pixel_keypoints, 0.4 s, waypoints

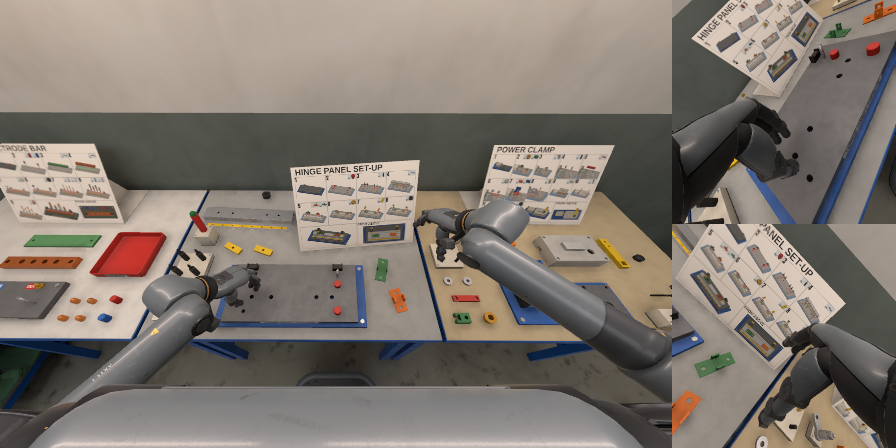R 264 42 632, 1 62 79, -26 -76 60, 96, tips 17 -13 122, 29 106 123, 6 107 125, -18 107 121. L -256 200 643, 0 62 78, -51 68 -53, 36, tips 17 -20 124, 26 -73 124, 6 -73 124, -13 -40 66. Base. Head 0 52. Camera 715, 0 -61 -79

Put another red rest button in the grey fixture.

R608479500603547500582498500t500500500i500500500m500500500r500500500 L338565523351606518371580521t500500500i500500500m500500500r500500500 B500500500
